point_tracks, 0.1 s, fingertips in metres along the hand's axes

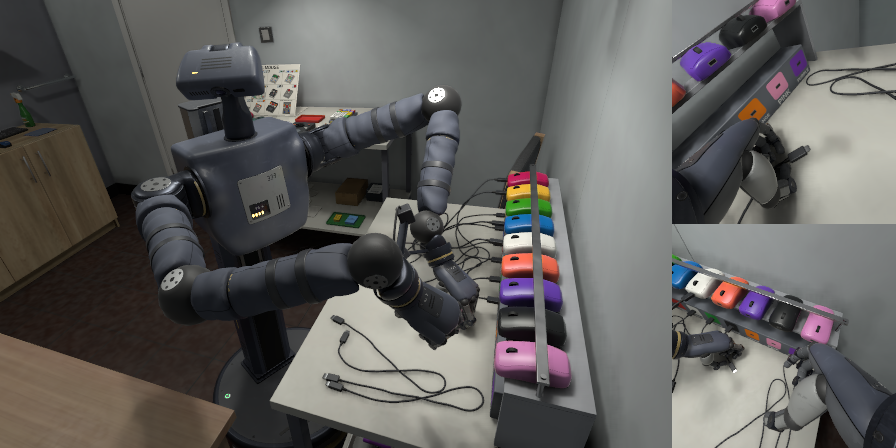R 153 165 695, -1 50 86, 94 29 -16, 50, tips 15 2 124, 15 91 125, 6 43 74, -10 40 66, -21 39 59. L 257 221 909, 0 91 41, -64 -31 70, 7, tips 18 -31 106, 18 -63 108, 7 -44 74, -10 -40 66, -21 -39 59. Base. Camera 672, -8 -86 -51
0: (441.6, 295.6, 0.591)
1: (405.2, 313.6, 0.700)
2: (445.4, 327.3, 0.689)
3 thumb: (0.015, 0.002, 0.124)
4 index: (0.015, 0.091, 0.125)
5 middle: (0.006, 0.043, 0.074)
6 ring: (-0.010, 0.040, 0.066)
7 little: (-0.021, 0.039, 0.059)
10: (457.3, 276.0, 0.860)
11: (445.4, 319.6, 0.919)
12: (455.7, 325.5, 0.900)
13 thumb: (0.018, -0.031, 0.106)
14 index: (0.018, -0.063, 0.108)
15 middle: (0.007, -0.044, 0.074)
16 ring: (-0.010, -0.040, 0.066)
17 little: (-0.021, -0.039, 0.059)
base: (0.000, 0.000, 0.000)

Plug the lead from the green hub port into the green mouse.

0: (441.8, 295.8, 0.591)
1: (405.3, 313.8, 0.700)
2: (445.6, 327.6, 0.689)
3 thumb: (0.015, 0.003, 0.124)
4 index: (0.015, 0.090, 0.125)
6 ring: (-0.010, 0.040, 0.067)
10: (457.1, 276.8, 0.862)
11: (444.5, 319.7, 0.922)
12: (456.3, 326.6, 0.900)
13 thumb: (0.017, -0.028, 0.106)
14 index: (0.018, -0.064, 0.108)
17 little: (-0.021, -0.040, 0.059)
